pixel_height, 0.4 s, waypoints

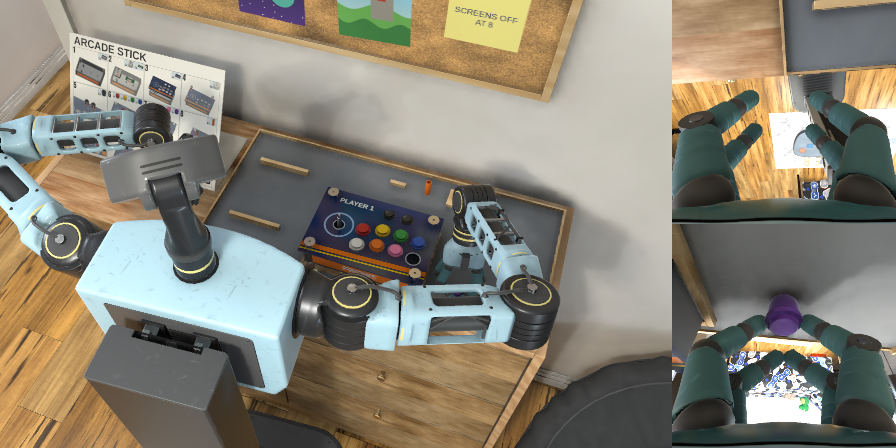R 238 1182 681, -8 90 -43, 99 0 -17, 28, tips 19 -22 131, 19 22 131, -19 7 127, -19 -8 127. L -354 1066 849, 0 100 0, 90 0 -43, 44, tips 18 30 131, 19 -30 132, -19 -30 131, -19 30 131. Base. Camera 1227, -1 81 59, 100 1 0

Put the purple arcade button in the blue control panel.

R453274109500493500485t500510497i500484495m500499499r500501500 L177200160500500500501t500500500i500500500m500500500r500500500 B500500500
